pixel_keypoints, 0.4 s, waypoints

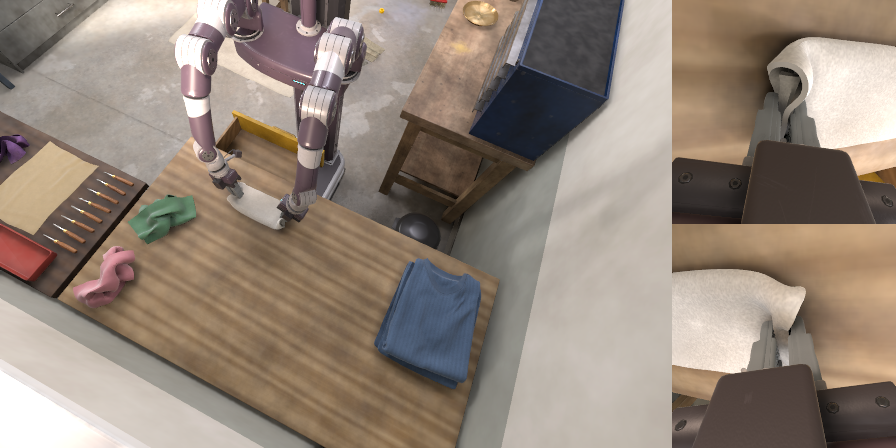R -377 -117 1164, 20 55 81, -88 -26 39, 13. L -190 -30 1143, -41 27 87, -81 -55 -21, 12. Base. Camera 1884, 7 -36 -93

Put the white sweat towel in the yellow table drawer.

R386421500404454502399452498 L458472499446484500451488498 B500500500
